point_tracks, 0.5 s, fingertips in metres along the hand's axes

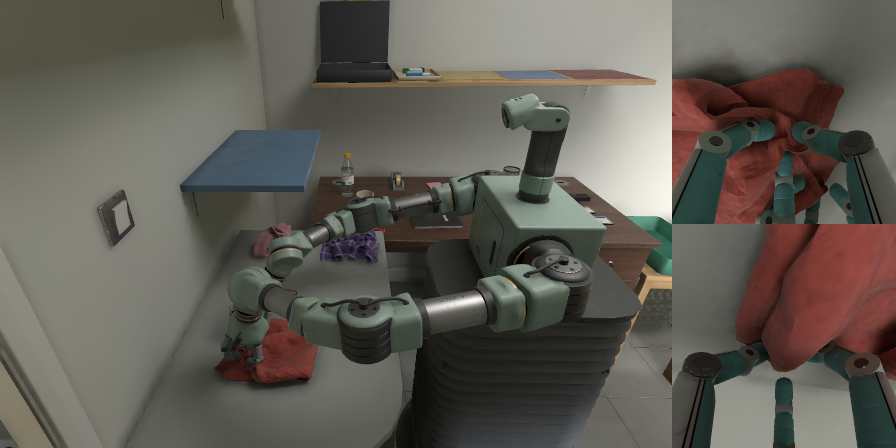R -241 271 1031, -49 83 26, -9 25 -96, 34, tips 0 -24 146, 22 12 146, -23 13 146. L -223 320 950, -18 79 58, -94 2 -33, 21, tips 0 17 146, 16 -9 147, -18 -10 147. Base. Camera 1543, -2 -88 -48
0: (264.3, 289.2, 0.999)
1: (247.5, 319.6, 1.057)
2: (241.1, 329.9, 1.005)
3 thumb: (0.000, -0.024, 0.146)
4 index: (0.022, 0.012, 0.146)
5 middle: (-0.023, 0.013, 0.146)
10: (246.7, 321.9, 0.881)
11: (235.6, 354.5, 0.943)
12: (252.8, 352.3, 0.957)
13 thumb: (0.000, 0.017, 0.146)
14 index: (0.016, -0.009, 0.147)
15 middle: (-0.018, -0.010, 0.147)
base: (0.000, 0.000, 0.000)

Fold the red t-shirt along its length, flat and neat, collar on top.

0: (265.6, 291.1, 1.004)
1: (247.9, 322.6, 1.054)
2: (243.4, 330.1, 1.017)
3 thumb: (0.000, -0.016, 0.146)
4 index: (0.014, 0.008, 0.146)
5 middle: (-0.016, 0.010, 0.146)
10: (247.8, 323.0, 0.882)
11: (240.6, 355.0, 0.948)
12: (249.8, 353.8, 0.955)
13 thumb: (0.000, 0.008, 0.147)
14 index: (0.007, -0.004, 0.146)
15 middle: (-0.009, -0.005, 0.147)
